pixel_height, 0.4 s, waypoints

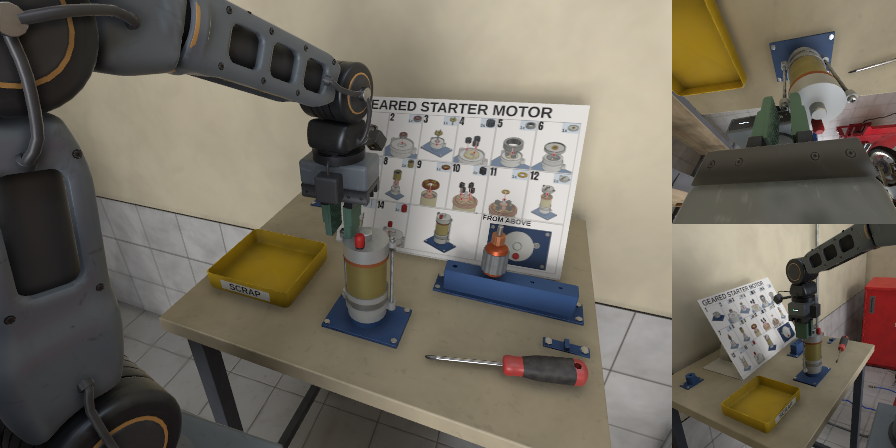R -7 303 506, 0 100 0, 92 0 -39, 17. Base. Camera 471, -3 51 86, 100 6 0

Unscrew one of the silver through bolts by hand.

R342223168500502500483 B500500500
